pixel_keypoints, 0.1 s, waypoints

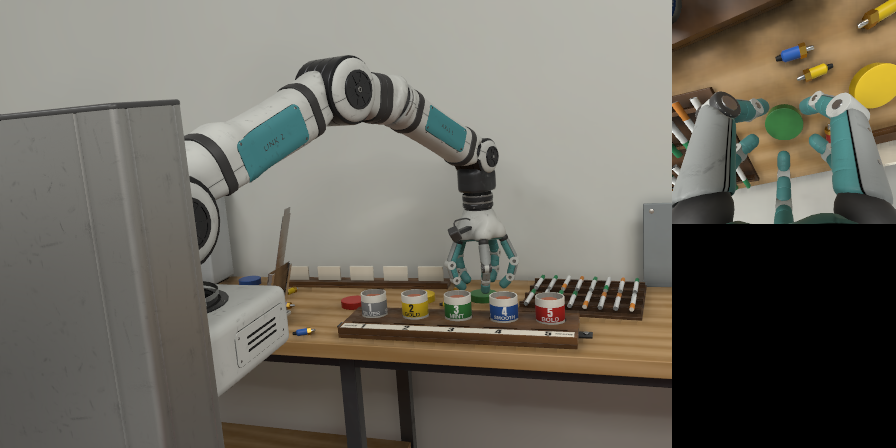R 294 114 1352, 9 98 19, 5 -19 98, 67, tips 0 -42 146, 40 -13 146, 25 34 146, -25 34 146, -40 -13 146. Base. Camera 427, -9 -98 -18

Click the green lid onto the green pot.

R643511505649606509642590501t500504500i495501499m497497499r502497499l504501499 B500500500
